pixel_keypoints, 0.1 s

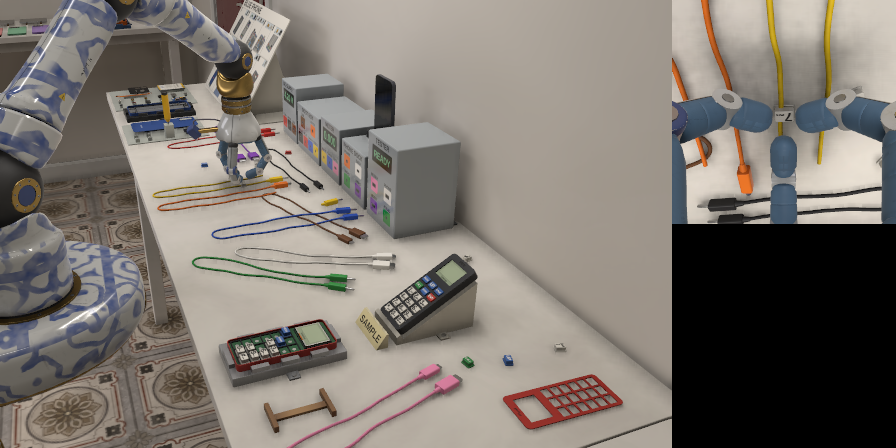R -199 -94 1414, 0 89 45, 17 -44 88, 18, tips 0 -17 132, 15 9 132, -15 8 132. Base. Camera 567, 0 -89 -45

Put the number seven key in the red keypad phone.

R402357503403444501409432505t500500500i500500500m500500500
